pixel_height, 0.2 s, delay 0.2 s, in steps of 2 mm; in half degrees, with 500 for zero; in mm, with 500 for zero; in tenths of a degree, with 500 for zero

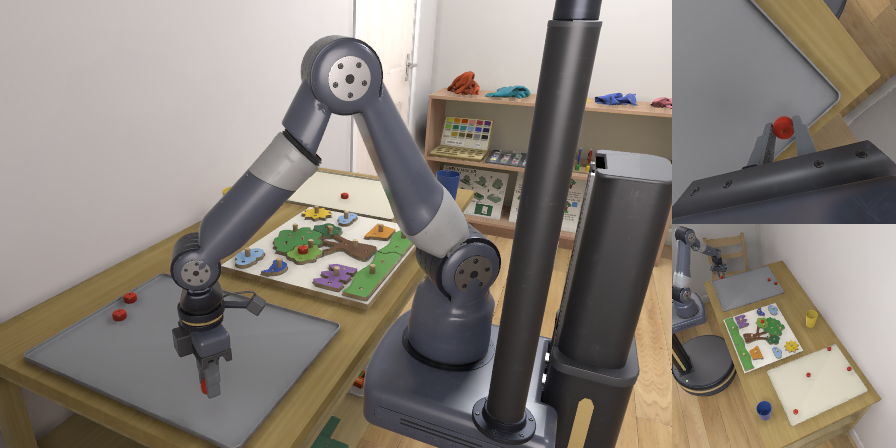R -202 562 656, 0 100 0, 54 0 -84, 27. Base. Camera 1449, 0 39 92, 100 -1 0

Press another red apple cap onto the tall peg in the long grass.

R252338453500500500473 B500500500
